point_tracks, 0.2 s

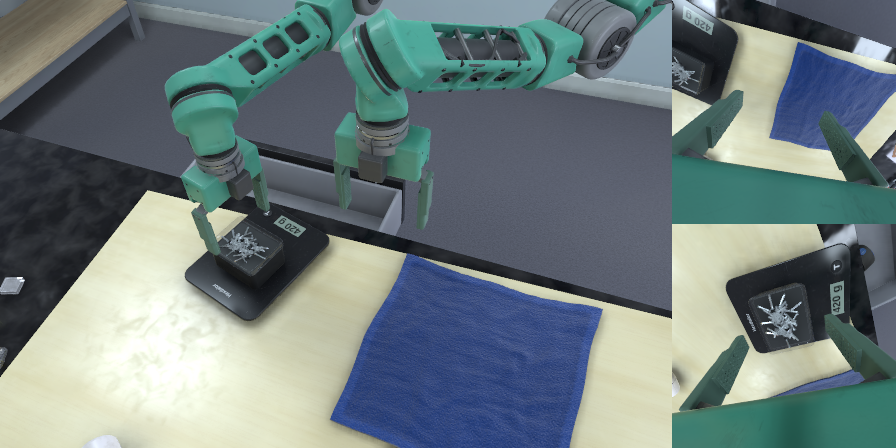R -159 0 932, 7 66 75, 62 -61 48, 104. L 66 -23 810, 7 67 74, 92 25 -31, 104. Base. Camera 993, -7 -66 -74
0: (221.1, 168.7, 0.842)
1: (209.4, 246.9, 0.902)
2: (263.3, 200.0, 0.962)
10: (381.4, 141.4, 0.721)
11: (424.5, 217.8, 0.791)
12: (341.6, 196.5, 0.829)
base: (0.000, 0.000, 0.000)

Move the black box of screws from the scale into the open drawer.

0: (224.1, 174.3, 0.845)
1: (212.7, 252.6, 0.904)
2: (265.0, 204.9, 0.966)
10: (381.2, 141.3, 0.721)
11: (424.2, 217.7, 0.791)
12: (341.4, 196.4, 0.829)
